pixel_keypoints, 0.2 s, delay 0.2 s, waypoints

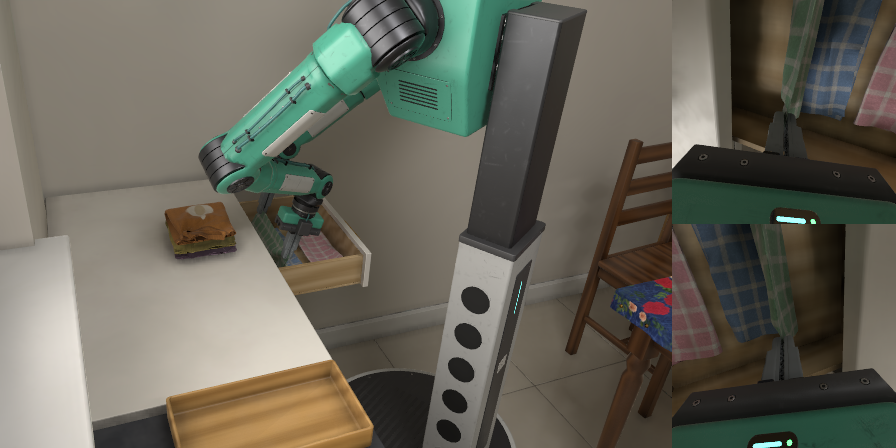R -214 -42 1879, -35 87 34, -85 -15 -50, 2. L -126 76 1677, -35 87 34, 86 16 49, 3. Base. Camera 1633, 7 -87 -49

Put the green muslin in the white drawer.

R441425504430482503426481506 L469487505457547504452546506 B500500499
